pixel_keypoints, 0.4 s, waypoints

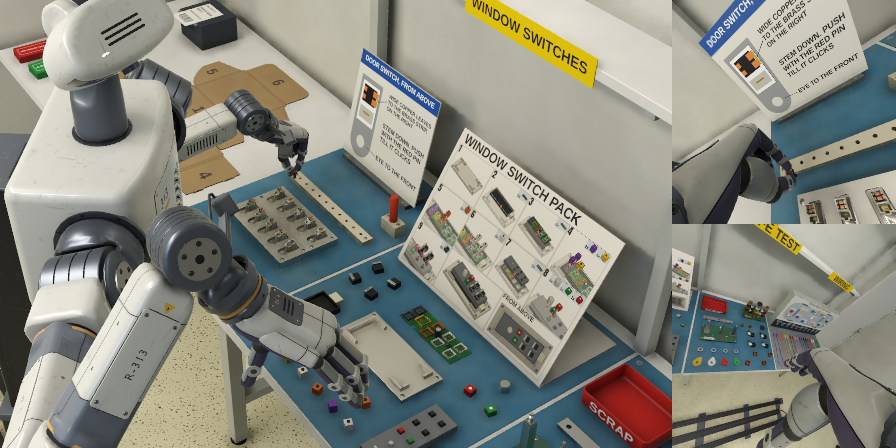R -37 169 1141, 0 78 63, 100 3 -4, 96, tips 15 -12 123, 21 106 124, 4 106 125, -13 107 122, -28 104 102. L -90 -122 2264, 4 75 66, -68 50 -53, 0, tips 15 -36 125, 16 -56 126, 7 -44 71, -10 -41 63, -21 -39 57. Base. Camera 1392, 0 -78 -63

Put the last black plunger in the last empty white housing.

R463609500 L453358483450429484463427480t500496500i501503499m500500500r500500500l500500500 B500500500
